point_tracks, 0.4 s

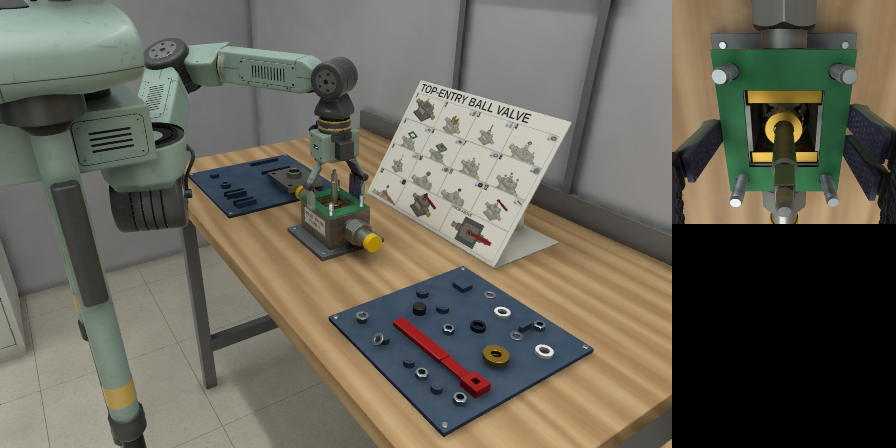R -3 -51 1090, 0 88 47, 85 -24 46, 95. Base. Camera 534, 0 -89 -46
0: (333.6, 142.3, 1.034)
1: (309.1, 204.4, 1.064)
2: (357.1, 192.0, 1.117)
base: (0.000, 0.000, 0.000)

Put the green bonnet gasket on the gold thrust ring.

0: (333.6, 142.3, 1.034)
1: (305.8, 205.2, 1.060)
2: (360.0, 191.2, 1.120)
